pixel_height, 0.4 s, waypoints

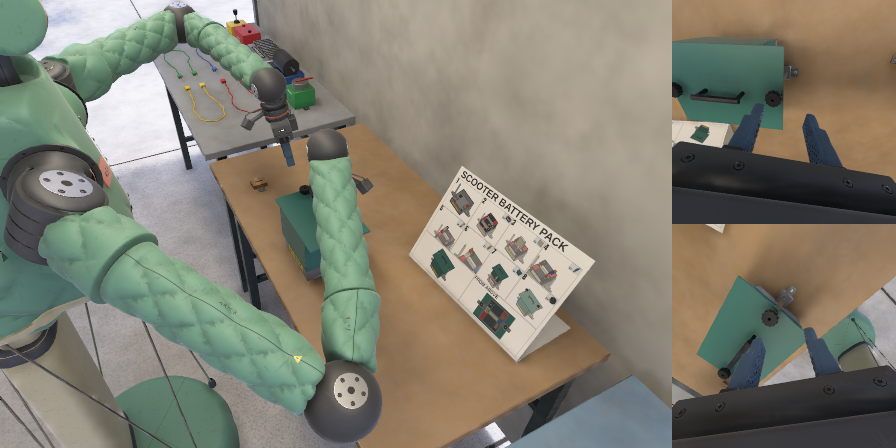R -13 751 894, 5 98 18, -19 18 -96, 48. L -137 751 1144, 18 98 -8, -24 12 96, 48. Base. Camera 1018, -1 66 75, 100 1 0

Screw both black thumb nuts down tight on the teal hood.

R328221282512500498500 L273148283495500489500 B500500500
